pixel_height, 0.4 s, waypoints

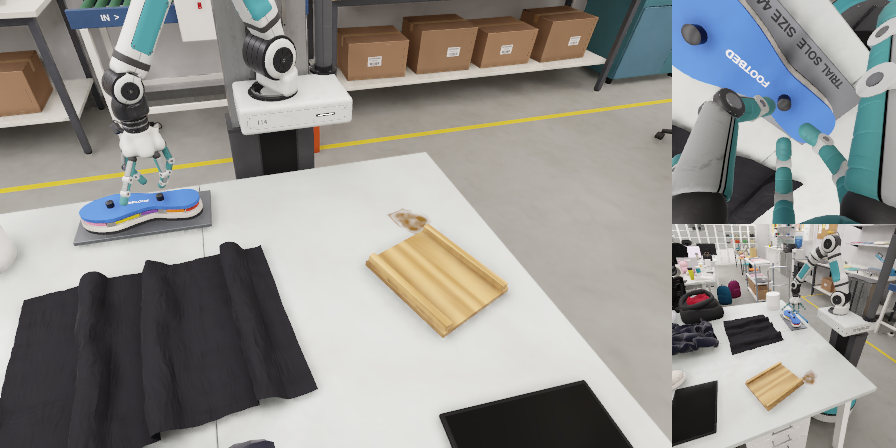R -467 637 895, 0 100 0, 100 0 4, 37, tips 0 -28 147, 108 -35 134, 15 20 147, -16 21 147, -111 -36 131. Base. Camera 765, 1 66 75, 100 -2 0

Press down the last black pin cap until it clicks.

R145154202500500500519t500491500i504499496m507509499r494508499l498499498 B500500500
